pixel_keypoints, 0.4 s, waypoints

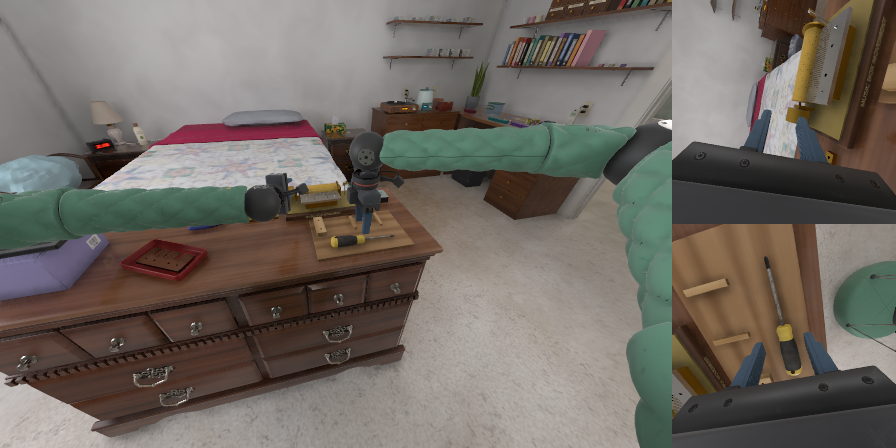R 76 -2 651, 0 81 58, 22 57 -79, 54. L -153 -119 730, 12 -34 93, 4 94 34, 36. Base. Head -6 35. Camera 459, 0 -81 -58

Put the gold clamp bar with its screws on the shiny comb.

R528441500 L427434507441463498441438532 B500500500
